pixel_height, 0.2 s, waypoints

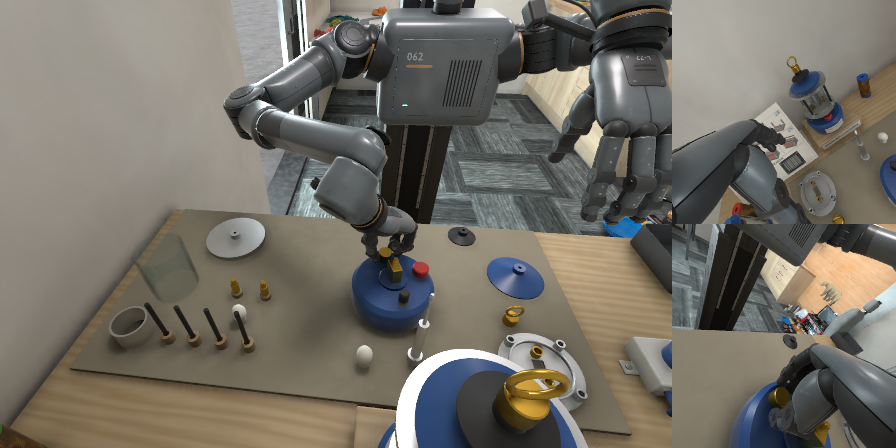R 89 468 447, 0 100 -1, 85 0 52, 30, tips 16 23 123, 26 70 124, 6 70 125, -13 40 67. L 284 223 328, 0 100 0, 8 0 100, 96, tips 17 13 122, 29 -106 123, 6 -107 125, -18 -107 121. Base. Camera 562, -1 66 75, 100 2 0

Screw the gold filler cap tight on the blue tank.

R384250093500460501496t501503499i500499500m500498500r500500500 L577177339 B500500500
